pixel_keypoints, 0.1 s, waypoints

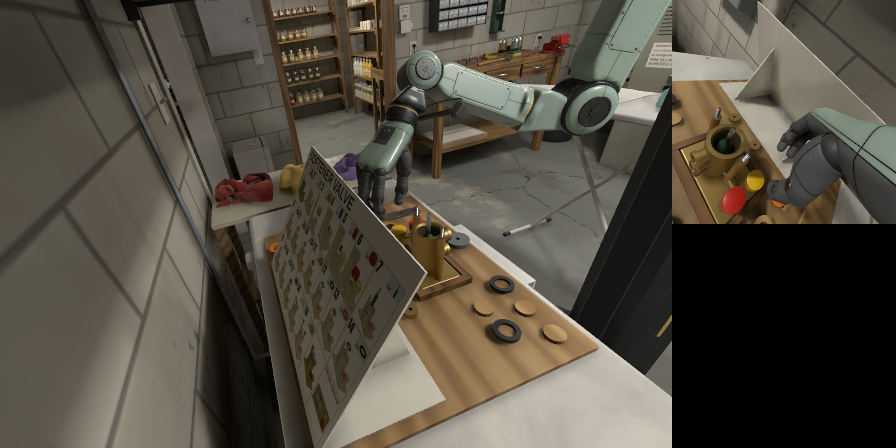R 111 -41 639, 12 83 54, -74 44 -51, 49, tips 19 23 149, 31 90 150, 8 90 150, -14 49 80. Base. Camera 476, -13 -83 -55

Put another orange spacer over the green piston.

R521427653532483646517506633t500500500i500499500m500499500r500500498 B500500500
